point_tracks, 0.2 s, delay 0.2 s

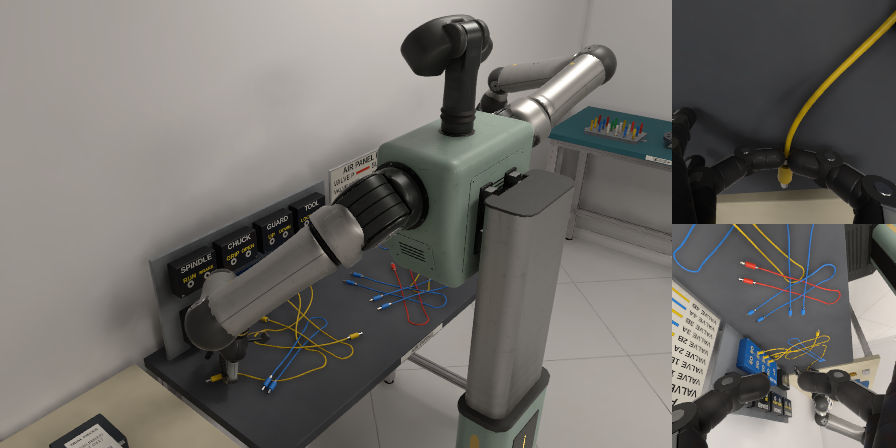R 348 -152 1816, -48 86 14, 49 40 -77, 20, tips 0 -20 129, 23 99 132, 0 18 131, -23 103 129. L -283 383 1542, -28 84 47, 37 54 -75, 1, tips 0 12 129, 23 -80 144, 0 -7 131, -23 -78 145. Base. Camera 1077, -2 -88 -47
0: (472.9, 136.0, 1.799)
1: (447.8, 169.5, 1.831)
2: (456.4, 174.0, 1.800)
3: (0.000, -0.020, 0.129)
4: (0.023, 0.099, 0.132)
5: (0.000, 0.018, 0.131)
6: (-0.023, 0.103, 0.129)
10: (232.3, 339.1, 1.486)
11: (223.8, 377.9, 1.534)
12: (221.8, 371.8, 1.550)
13: (0.000, 0.012, 0.129)
14: (0.023, -0.080, 0.144)
15: (0.000, -0.007, 0.131)
16: (-0.023, -0.078, 0.145)
base: (0.000, 0.000, 0.000)

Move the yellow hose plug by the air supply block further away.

0: (473.0, 136.0, 1.799)
1: (447.9, 169.5, 1.831)
2: (456.6, 174.0, 1.800)
3: (0.000, -0.020, 0.128)
4: (0.023, 0.104, 0.128)
5: (0.000, 0.019, 0.131)
10: (231.9, 342.1, 1.493)
11: (223.4, 380.9, 1.540)
12: (221.3, 375.1, 1.555)
13: (0.000, 0.006, 0.126)
14: (0.023, -0.077, 0.145)
15: (0.000, 0.002, 0.126)
16: (-0.023, -0.076, 0.145)
